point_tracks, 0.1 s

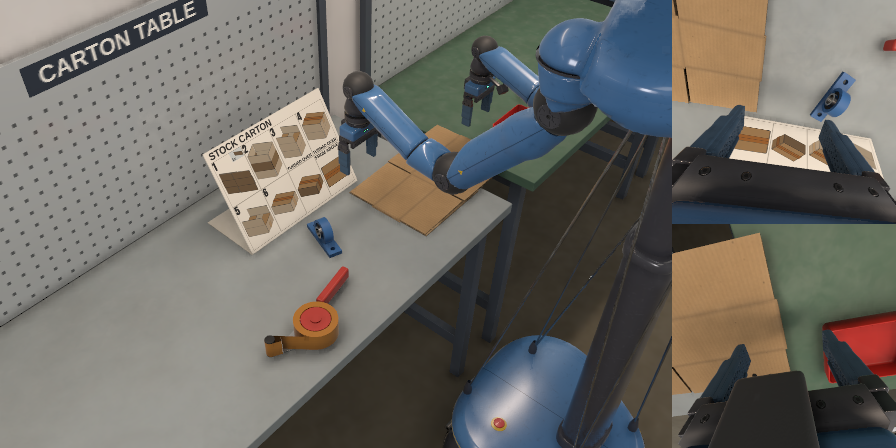R 432 -339 2172, 2 73 68, 67 -51 53, 94. L 59 -169 1858, 2 73 68, -67 51 -53, 94. Base. Camera 1348, -2 -73 -68
0: (479.6, 79.3, 2.090)
1: (464.4, 121.3, 2.141)
2: (485.4, 105.4, 2.202)
10: (357.3, 121.2, 1.777)
11: (343.0, 169.2, 1.828)
12: (371.3, 149.1, 1.889)
base: (0.000, 0.000, 0.000)

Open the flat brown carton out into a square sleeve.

0: (479.0, 84.3, 2.100)
1: (464.0, 125.9, 2.152)
2: (484.9, 109.9, 2.212)
10: (357.3, 126.8, 1.787)
11: (343.1, 174.3, 1.839)
12: (371.3, 154.1, 1.899)
